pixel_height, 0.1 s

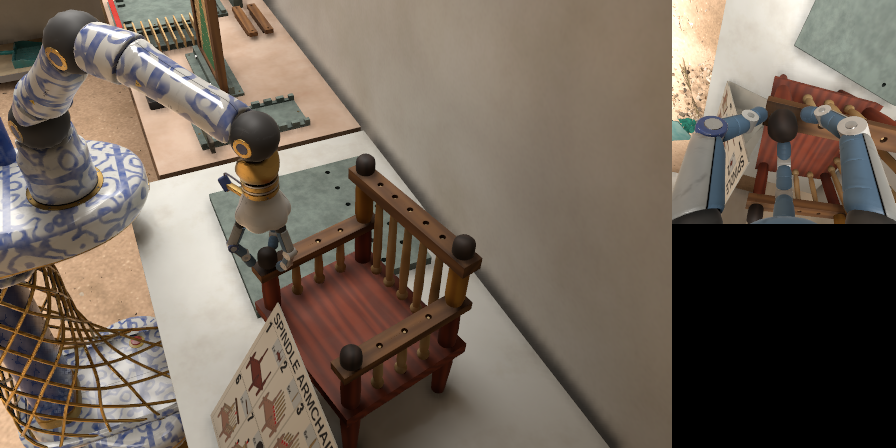R -124 782 762, 0 100 1, 94 0 33, 44, tips 0 -30 147, 26 15 147, -26 15 147. Base. Camera 1064, 0 68 73, 100 1 0

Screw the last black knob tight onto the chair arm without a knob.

R267254283500447500499t500501499i500500499m500500500
